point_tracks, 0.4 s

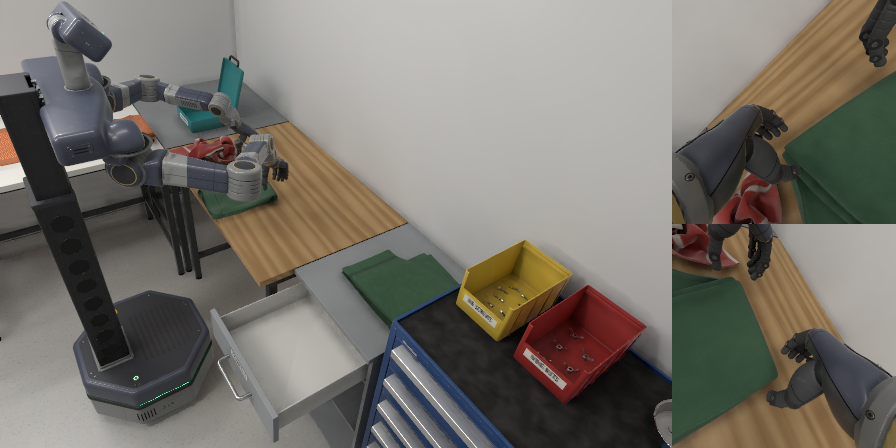R -242 -157 1690, -14 79 59, 37 -51 78, 64, tips 15 7 125, 21 86 125, 4 87 125, -13 87 122, -28 89 109. L -349 -282 1835, -13 81 57, -89 16 -42, 57, tips 15 -11 124, 21 -83 125, 4 -83 125, -13 -83 121, -27 -85 110. Base. Camera 1857, 8 -77 -63
0: (271.6, 152.2, 1.619)
1: (264.2, 185.9, 1.657)
2: (275.0, 175.9, 1.722)
3: (0.015, 0.007, 0.125)
4: (0.021, 0.086, 0.125)
5: (0.004, 0.087, 0.125)
6: (-0.013, 0.087, 0.122)
7: (-0.028, 0.089, 0.109)
10: (249.2, 125.2, 1.766)
11: (239.2, 153.8, 1.819)
12: (257.7, 152.1, 1.851)
13: (0.015, -0.011, 0.124)
14: (0.021, -0.083, 0.125)
15: (0.004, -0.083, 0.125)
16: (-0.013, -0.083, 0.121)
17: (-0.027, -0.085, 0.110)
base: (0.000, 0.000, 0.000)

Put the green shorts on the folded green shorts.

0: (272.4, 157.1, 1.675)
1: (263.1, 189.1, 1.712)
2: (276.3, 180.3, 1.777)
3: (0.015, 0.006, 0.125)
4: (0.021, 0.087, 0.125)
5: (0.004, 0.088, 0.125)
7: (-0.027, 0.090, 0.109)
10: (254.0, 134.5, 1.793)
11: (243.5, 162.5, 1.843)
12: (261.9, 160.9, 1.877)
13: (0.015, -0.010, 0.124)
14: (0.021, -0.082, 0.125)
15: (0.004, -0.082, 0.125)
16: (-0.013, -0.084, 0.121)
